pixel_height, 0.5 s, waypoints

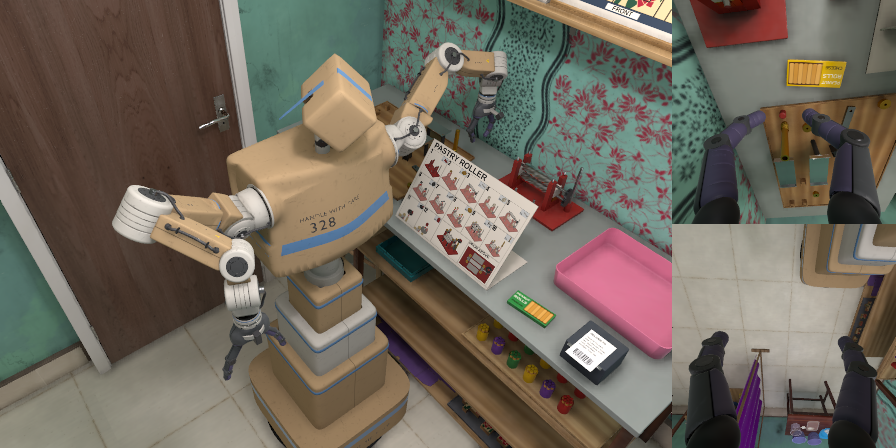R -203 1116 720, 0 100 0, 80 0 60, 126, tips 0 -74 146, 0 74 147. L 494 1175 1667, 0 100 -1, -84 0 -54, 43, tips 0 30 146, 0 -30 147. Base. Camera 1345, -1 69 72, 100 2 0

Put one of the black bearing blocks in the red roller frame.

R254356229500500500500 L478135170500500500501t500500500i500500500 B367469500
